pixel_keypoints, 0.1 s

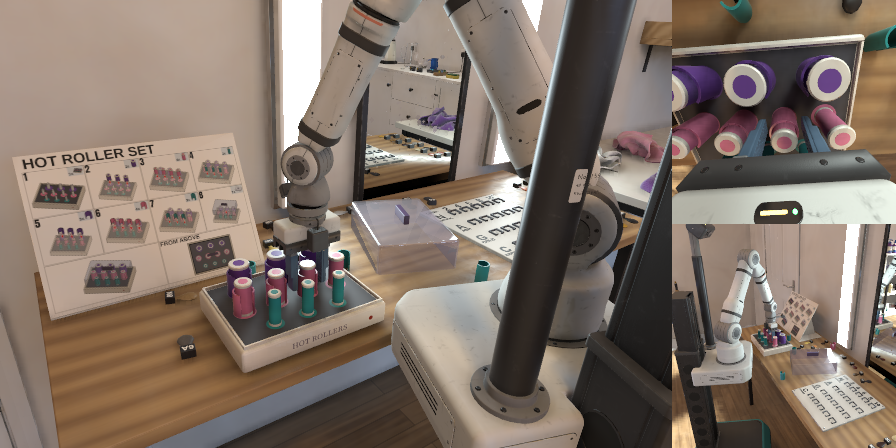R -53 100 879, -3 91 42, 83 -21 51, 48. Base. Camera 533, 3 -91 -41

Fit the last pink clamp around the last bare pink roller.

R472471492452569490488554493
